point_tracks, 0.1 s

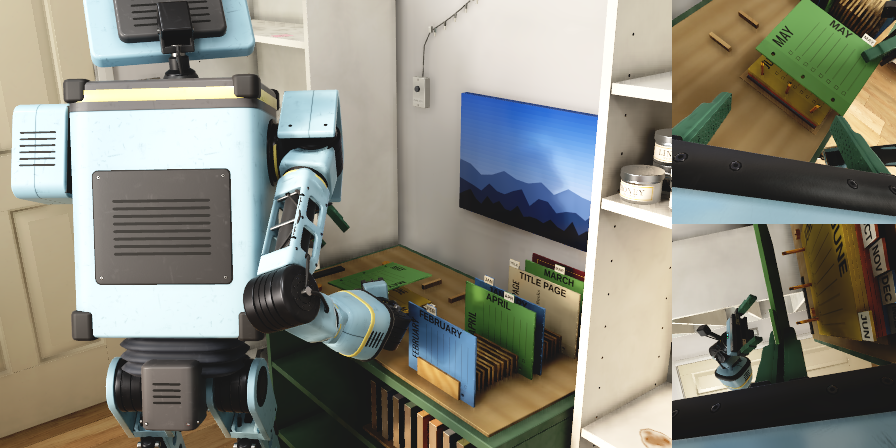R 69 151 1623, -15 -23 96, 11 96 25, 3. L -9 25 1796, 65 75 -9, -48 31 -82, 110. Base. Camera 817, -4 -94 -34
0: (377.5, 310.5, 1.507)
1: (365.9, 286.8, 1.620)
2: (366.9, 296.7, 1.626)
10: (299.3, 196.3, 1.807)
11: (318.0, 242.3, 1.743)
12: (343.8, 224.9, 1.849)
base: (0.000, 0.000, 0.000)

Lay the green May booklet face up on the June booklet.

0: (377.5, 310.2, 1.512)
1: (366.0, 287.0, 1.625)
2: (366.9, 295.7, 1.630)
10: (299.3, 196.6, 1.807)
11: (318.1, 242.5, 1.743)
12: (343.8, 225.1, 1.849)
